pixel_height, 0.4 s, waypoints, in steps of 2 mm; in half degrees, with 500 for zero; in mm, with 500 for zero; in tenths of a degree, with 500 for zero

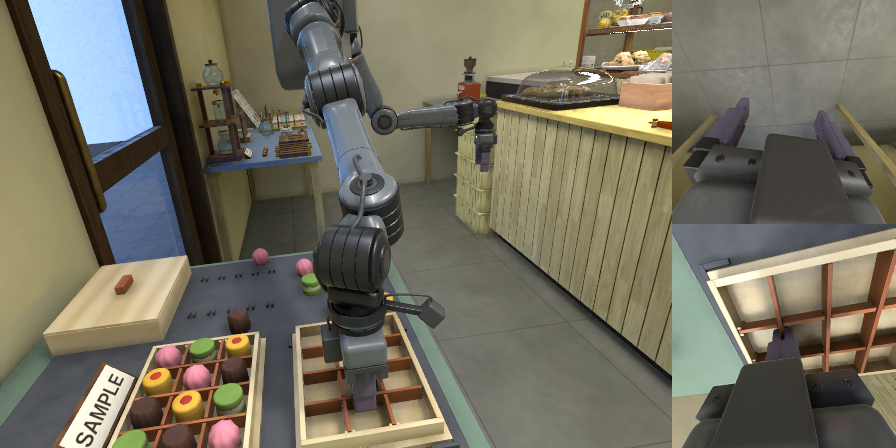R 3 418 396, 0 100 0, -12 0 99, 4. L 520 430 1488, 0 100 0, -14 0 -99, 94. Base. Camera 1369, -3 39 92, 100 8 0

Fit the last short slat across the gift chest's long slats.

R363397476500500501515 L481164469 B500500500
